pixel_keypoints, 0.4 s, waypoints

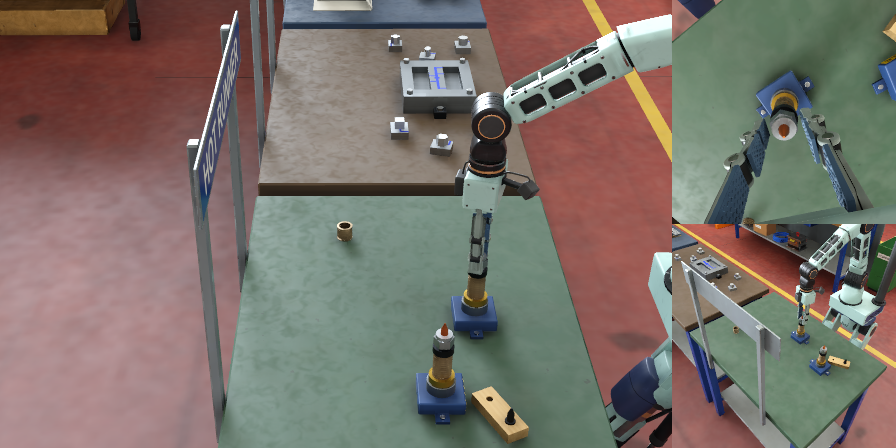R 260 56 1797, 1 83 56, -31 53 -79, 42. Base. Camera 1179, -1 -84 -55

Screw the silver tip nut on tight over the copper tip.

R646461500642539492639549509 B500500500
